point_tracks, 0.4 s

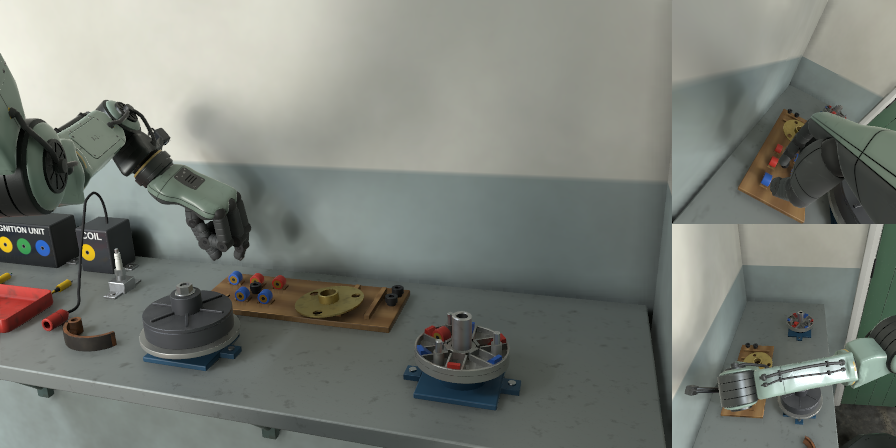R -180 43 1148, 18 86 48, 93 1 -36, 10, tips 19 35 149, 21 77 150, 8 52 89, -13 48 80. Base. Camera 493, -5 -94 -34
0: (205.4, 184.5, 1.090)
1: (217.3, 248.9, 1.154)
2: (233.5, 249.3, 1.143)
3: (0.019, 0.035, 0.149)
4: (0.021, 0.077, 0.150)
5: (0.008, 0.052, 0.089)
6: (-0.013, 0.048, 0.080)
base: (0.000, 0.000, 0.000)

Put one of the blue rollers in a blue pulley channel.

0: (206.2, 187.2, 1.093)
1: (218.2, 251.3, 1.156)
2: (234.1, 251.7, 1.145)
4: (0.020, 0.077, 0.150)
6: (-0.013, 0.048, 0.079)
